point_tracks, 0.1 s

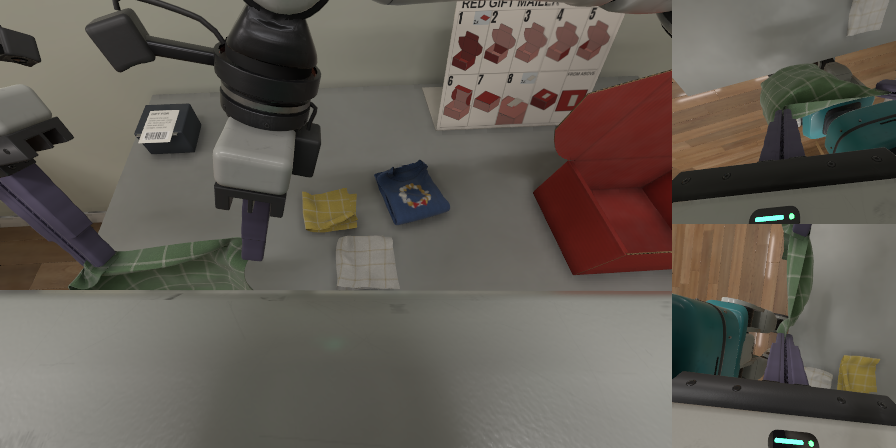R -96 27 318, -26 68 69, -6 -72 69, 2. L -281 34 313, 20 77 61, 98 -13 -16, 2. Base. Head 0 62. Camera 564, 0 -47 -88
0: (260.6, 160.2, 0.235)
1: (251.6, 253.1, 0.310)
2: (254.4, 238.7, 0.325)
10: (-7.7, 157.8, 0.240)
11: (101.1, 251.3, 0.311)
12: (85.2, 253.4, 0.315)
base: (0.000, 0.000, 0.000)
head: (0.002, 1.082)

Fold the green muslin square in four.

0: (261.6, 170.8, 0.239)
1: (252.6, 259.6, 0.314)
2: (255.1, 246.1, 0.328)
10: (-2.6, 168.1, 0.243)
11: (103.4, 258.4, 0.315)
12: (88.1, 260.3, 0.318)
head: (0.001, 1.081)
